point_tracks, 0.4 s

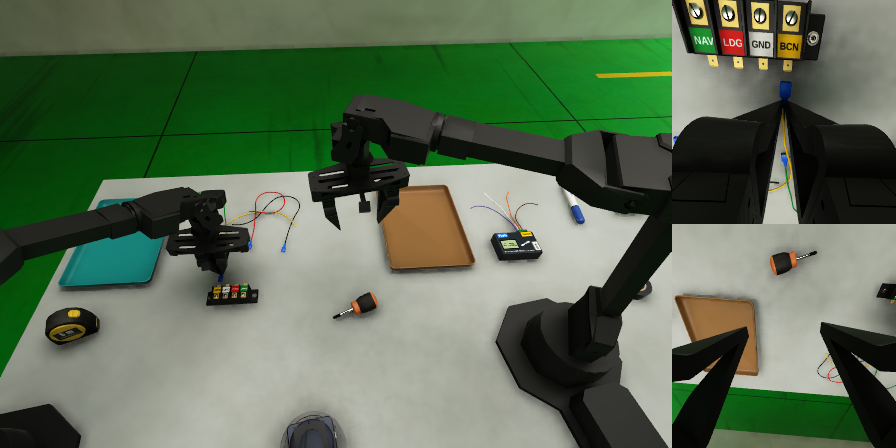R 39 -9 608, 5 63 77, -98 17 -8, 66. L -244 95 748, 0 64 77, -100 5 -4, 3. Camera 1514, 0 -64 -77
0: (357.9, 165.2, 0.516)
1: (381.8, 213.8, 0.612)
2: (333.1, 222.2, 0.605)
10: (203.7, 232.5, 0.656)
11: (214.4, 267.9, 0.748)
12: (225.4, 267.3, 0.749)

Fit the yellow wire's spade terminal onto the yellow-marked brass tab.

10: (202.3, 233.6, 0.652)
11: (213.8, 269.2, 0.743)
12: (223.4, 268.7, 0.744)
